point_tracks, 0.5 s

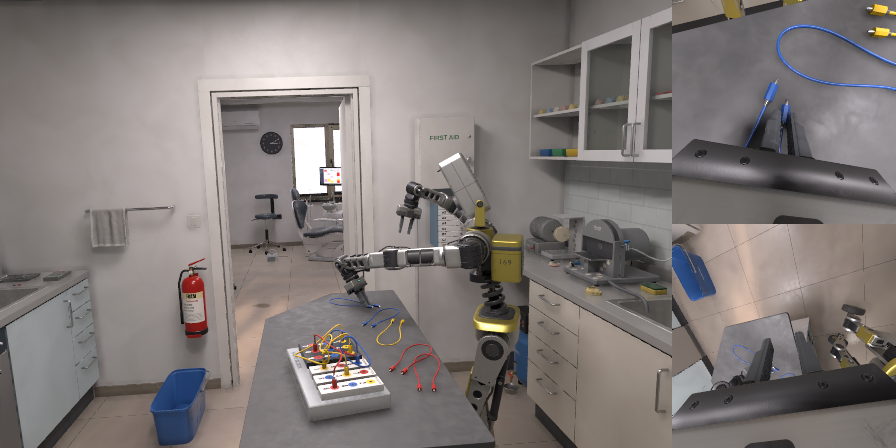R 330 33 2305, -19 95 24, 98 18 6, 32. L 134 350 2084, 49 86 -13, -49 15 -86, 11. Base. Camera 679, -4 -99 -15
0: (409.1, 205.9, 2.275)
1: (398.3, 228.9, 2.303)
2: (408.7, 230.8, 2.306)
10: (352.0, 279.4, 2.100)
11: (364.2, 304.5, 2.071)
12: (367.3, 302.4, 2.097)
base: (0.000, 0.000, 0.000)

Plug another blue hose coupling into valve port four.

10: (350.6, 263.9, 2.067)
11: (363.1, 289.1, 2.038)
12: (364.8, 288.2, 2.056)
